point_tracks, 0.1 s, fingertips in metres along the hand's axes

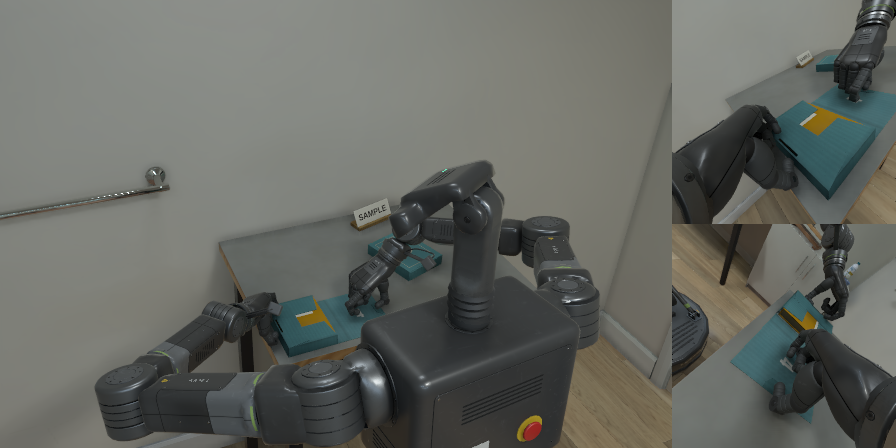R 71 207 1649, -9 85 51, -85 21 -49, 27, tips 17 18 106, 17 76 107, 6 43 74, -10 40 66, -21 39 60. L -130 229 1576, 40 62 68, 0 74 -67, 27, tips 16 -18 107, 16 -77 107, 6 -44 75, -10 -40 66, -21 -39 59. Base. Camera 1073, 3 -84 -55
0: (371.3, 269.4, 1.588)
1: (373.7, 308.7, 1.661)
2: (357.1, 314.1, 1.638)
3 thumb: (0.017, 0.018, 0.106)
4 index: (0.017, 0.076, 0.107)
5 middle: (0.006, 0.043, 0.074)
6 ring: (-0.010, 0.040, 0.066)
7 little: (-0.021, 0.039, 0.060)
10: (251.2, 296.4, 1.494)
11: (276.5, 334.6, 1.560)
12: (277.6, 316.9, 1.592)
13 thumb: (0.016, -0.018, 0.107)
14 index: (0.016, -0.077, 0.107)
15 middle: (0.006, -0.044, 0.075)
16 ring: (-0.010, -0.040, 0.066)
17 little: (-0.021, -0.039, 0.059)
base: (0.000, 0.000, 0.000)

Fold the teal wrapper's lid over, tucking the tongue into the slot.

0: (371.8, 267.8, 1.586)
1: (374.1, 307.2, 1.659)
2: (357.5, 312.6, 1.636)
3 thumb: (0.017, 0.017, 0.106)
4 index: (0.016, 0.075, 0.108)
5 middle: (0.006, 0.043, 0.075)
10: (251.5, 299.5, 1.499)
11: (276.6, 338.2, 1.563)
12: (277.7, 320.8, 1.595)
14 index: (0.016, -0.076, 0.110)
15 middle: (0.006, -0.043, 0.074)
16 ring: (-0.009, -0.040, 0.066)
